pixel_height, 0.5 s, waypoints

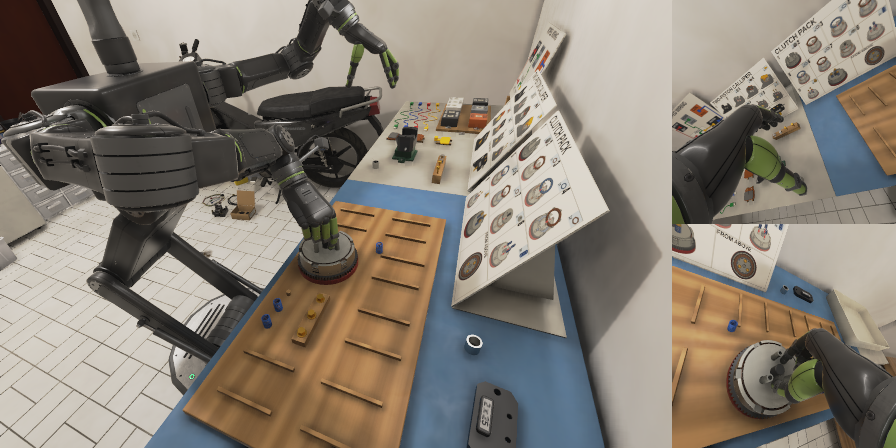R -54 421 505, 4 100 2, 63 -1 -78, 16, tips 15 26 124, 16 68 125, 7 44 67, -10 42 59, -22 40 54. L 80 188 865, 0 100 0, -97 0 24, 96, tips 15 12 123, 21 -106 124, 4 -106 125, -13 -107 122, -28 -104 102. Base. Camera 505, -4 60 80, 100 7 0

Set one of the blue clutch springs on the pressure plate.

R329227113499502500499t500499500i499500500m499500507r500499506l501499505 L370082317500500500500 B500500500
